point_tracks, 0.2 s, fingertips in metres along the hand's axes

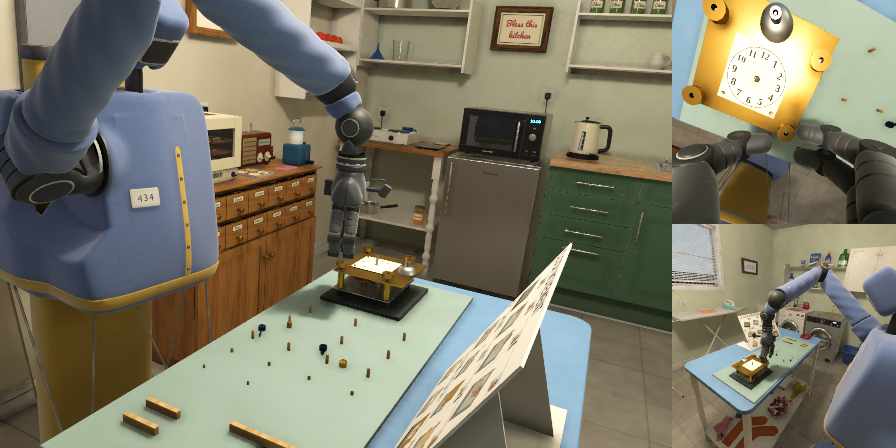R 15 61 1136, -8 96 26, -12 25 -96, 25, tips 0 -25 159, 15 23 160, -15 22 160. Base. Camera 472, 8 -96 -26
0: (347.1, 196.5, 1.105)
1: (343.1, 249.1, 1.158)
2: (340.8, 255.4, 1.115)
3 thumb: (0.000, -0.025, 0.159)
4 index: (0.015, 0.023, 0.160)
5 middle: (-0.015, 0.022, 0.160)
base: (0.000, 0.000, 0.000)

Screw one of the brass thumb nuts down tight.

0: (347.7, 194.1, 1.103)
1: (343.7, 246.9, 1.156)
2: (341.4, 253.2, 1.113)
3 thumb: (0.000, -0.024, 0.159)
5 middle: (-0.015, 0.023, 0.160)
